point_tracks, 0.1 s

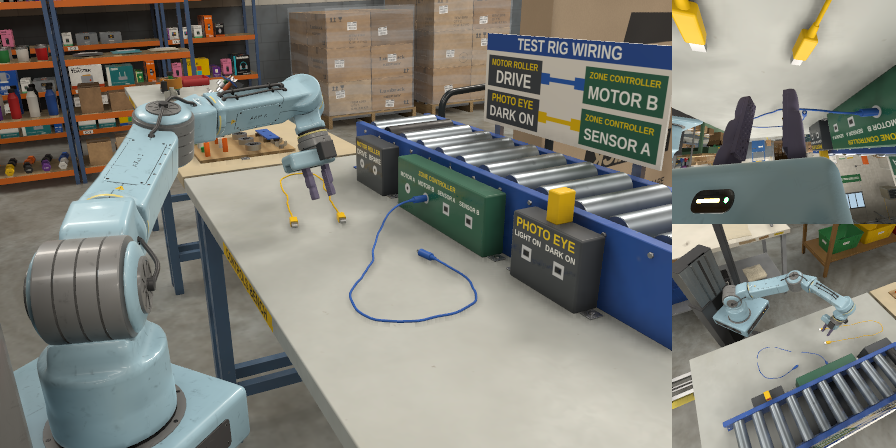R -16 -70 1253, 28 96 2, 78 -24 57, 30. Base. Camera 448, -4 -93 -35
0: (310.7, 132.6, 1.252)
1: (317.5, 191.5, 1.239)
2: (336.8, 186.5, 1.268)
base: (0.000, 0.000, 0.000)

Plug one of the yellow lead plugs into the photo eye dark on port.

0: (305.1, 133.4, 1.260)
1: (306.9, 192.5, 1.249)
2: (328.4, 188.3, 1.271)
